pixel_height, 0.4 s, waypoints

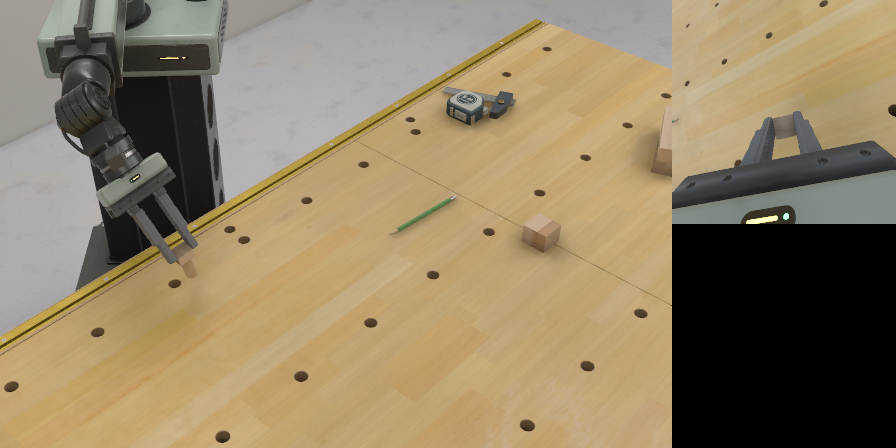R -258 977 1150, 53 76 -37, -75 21 -63, 29. Camera 1058, -1 63 78, 100 1 0

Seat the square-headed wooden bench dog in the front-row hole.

R161248080503509499472
